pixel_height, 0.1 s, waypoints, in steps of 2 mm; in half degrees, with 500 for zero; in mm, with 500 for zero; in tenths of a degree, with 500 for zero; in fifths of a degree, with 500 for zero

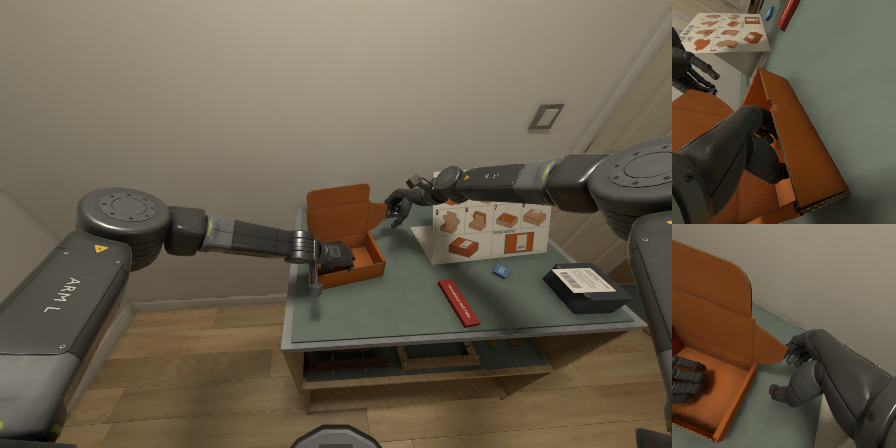R 172 445 554, -37 93 -6, -25 -4 97, 44, tips 15 17 124, 21 77 125, 4 76 125, -12 77 121, -28 79 109. L 2 568 454, -8 93 37, -96 2 -26, 43, tips 15 -17 124, 21 -75 125, 4 -76 126, -12 -77 121, -28 -79 109. Base. Head 0 38. Camera 1396, 0 65 76, 100 0 0

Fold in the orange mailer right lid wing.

R391225472509504502499t500500500i500499499l500500500 L335269411499500502503t499500500i501494501m500500500r500500500l500500500 B500500500 E496499
